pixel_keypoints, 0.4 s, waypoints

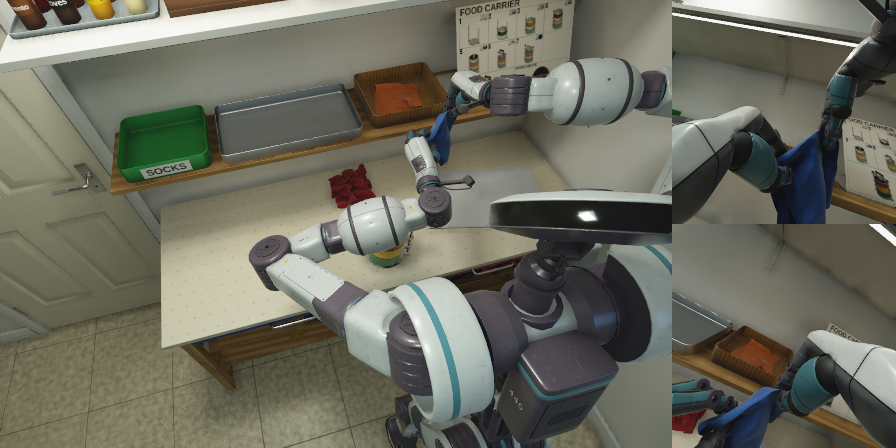R 328 -332 1111, -10 29 95, -18 -95 27, 0, tips 17 41 154, 30 57 153, 6 63 155. L 270 -248 1141, 34 -50 79, 67 73 17, 5, tips 22 -43 153, 30 -69 155, 6 -70 155. Base. Camera 2036, -2 -58 -81

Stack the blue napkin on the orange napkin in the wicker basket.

R630287500t507533488i498486493m501491495 L583395500592377499588370500t500492500i500508499m500509500
